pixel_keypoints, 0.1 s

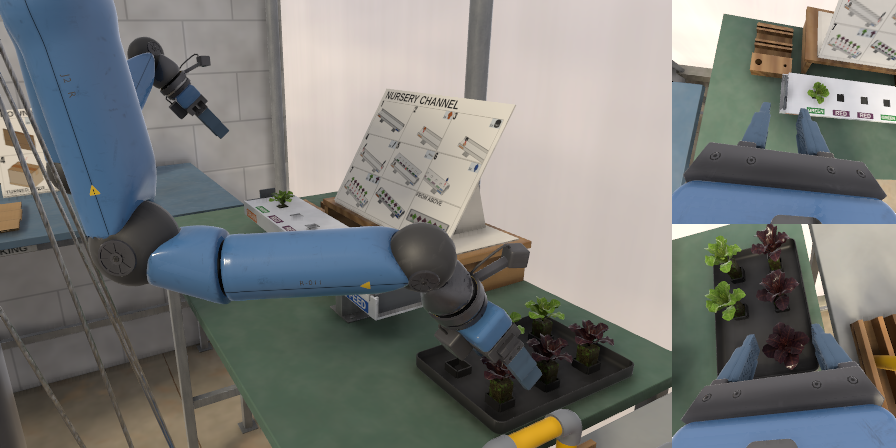R 220 176 699, 57 63 53, 47 28 -84, 74. L -275 -222 1262, 60 63 49, 40 29 -87, 38. Base. Camera 1321, -2 -95 -33

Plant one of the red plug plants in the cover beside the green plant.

R626635504641683503694737504 L346301500 B500500500
